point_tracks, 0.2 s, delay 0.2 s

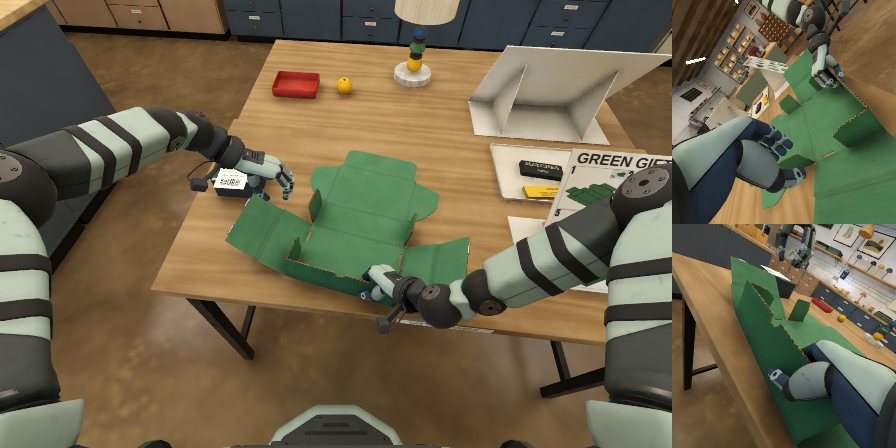R 62 148 682, -37 55 75, -30 -83 47, 0, tips 25 41 100, 18 48 105, 4 41 101, -10 40 100. L -129 -61 686, 16 60 78, -99 13 10, 28, tips 13 -18 104, 18 -59 105, 3 -59 105, -11 -60 102. Base. Head 0 54. Camera 664, 0 -58 -81
0: (392.3, 267.1, 0.592)
1: (365.6, 297.0, 0.677)
2: (362.4, 288.3, 0.686)
3: (0.025, 0.041, 0.100)
4: (0.018, 0.048, 0.105)
5: (0.004, 0.041, 0.101)
6: (-0.010, 0.040, 0.100)
10: (254.9, 150.8, 0.592)
11: (264.1, 195.9, 0.688)
12: (285.7, 192.8, 0.683)
13: (0.013, -0.018, 0.104)
14: (0.018, -0.059, 0.105)
15: (0.003, -0.059, 0.105)
16: (-0.011, -0.060, 0.102)
base: (0.000, 0.000, 0.000)
head: (0.000, 0.947)

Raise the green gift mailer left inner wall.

0: (391.8, 268.5, 0.601)
1: (366.5, 298.3, 0.685)
2: (363.3, 289.7, 0.695)
3: (0.019, 0.064, 0.085)
4: (0.016, 0.027, 0.095)
10: (301.4, 157.1, 0.639)
11: (302.0, 194.8, 0.740)
12: (317.3, 195.8, 0.735)
13: (0.013, -0.025, 0.103)
14: (0.018, -0.055, 0.105)
15: (0.003, -0.057, 0.105)
16: (-0.011, -0.059, 0.102)
